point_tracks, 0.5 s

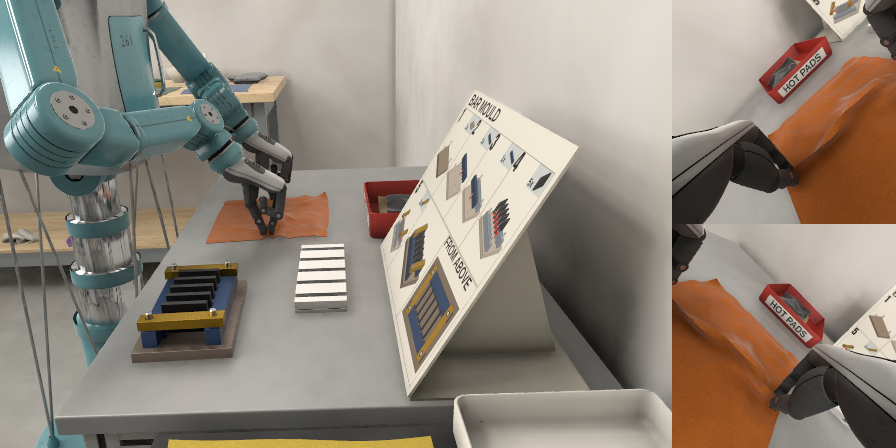R -126 7 1071, 3 94 34, 100 -4 2, 0, tips 15 40 125, 17 53 126, 6 45 63. L -130 -68 1278, 3 94 35, -100 4 -1, 0, tips 15 -40 125, 16 -53 126, 7 -45 63. Base. Camera 383, -3 -94 -34
0: (261.7, 162.9, 1.031)
1: (261.0, 226.8, 1.071)
2: (271.9, 226.4, 1.072)
3: (0.015, 0.040, 0.125)
4: (0.017, 0.053, 0.126)
5: (0.006, 0.045, 0.063)
10: (271.8, 138.0, 1.237)
11: (271.1, 192.3, 1.278)
12: (280.2, 192.0, 1.278)
13: (0.015, -0.040, 0.125)
14: (0.016, -0.053, 0.126)
15: (0.007, -0.045, 0.063)
base: (0.000, 0.000, 0.000)

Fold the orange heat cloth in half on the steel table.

0: (260.5, 149.3, 1.022)
1: (259.6, 214.3, 1.062)
2: (270.8, 213.9, 1.062)
3: (0.019, 0.073, 0.108)
4: (0.023, 0.019, 0.107)
10: (271.3, 126.2, 1.228)
11: (270.1, 181.3, 1.269)
12: (279.3, 181.1, 1.269)
13: (0.019, -0.075, 0.108)
14: (0.023, -0.019, 0.107)
